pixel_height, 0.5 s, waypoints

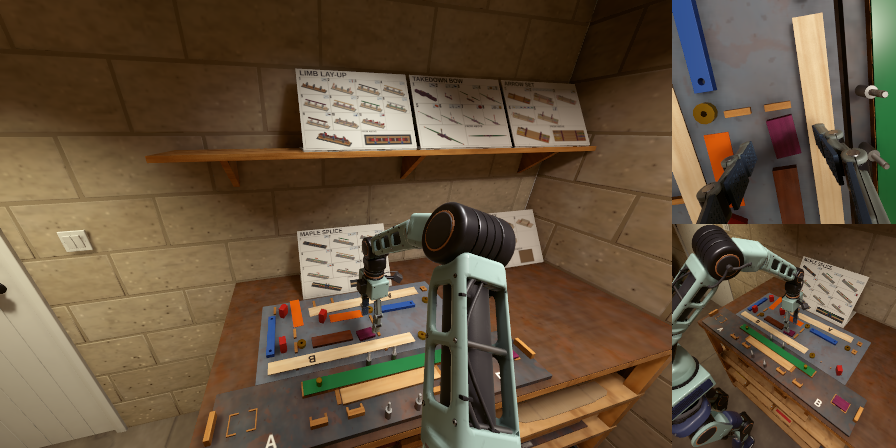R 119 605 589, 0 100 -1, 33 -1 -94, 70. Base. Camera 691, 0 39 92, 100 0 0

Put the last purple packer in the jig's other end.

R368324048500500501477
